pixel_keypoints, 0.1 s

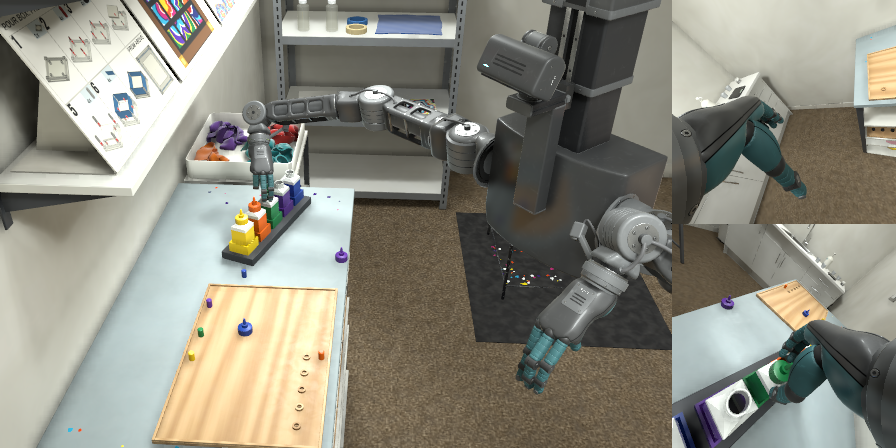R -199 -91 1948, -1 86 50, 13 50 -86, 51, tips 15 14 124, 24 79 125, 6 79 125, -10 40 66. L 324 205 1021, 0 84 54, 81 -31 49, 96, tips 15 12 123, 21 -106 124, 4 -106 125, -13 -107 122. Base. Camera 1103, 0 -84 -54

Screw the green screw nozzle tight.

R429396501430444499432459503t500500500i500500500m500500500r500500500 L727608500 B500500500
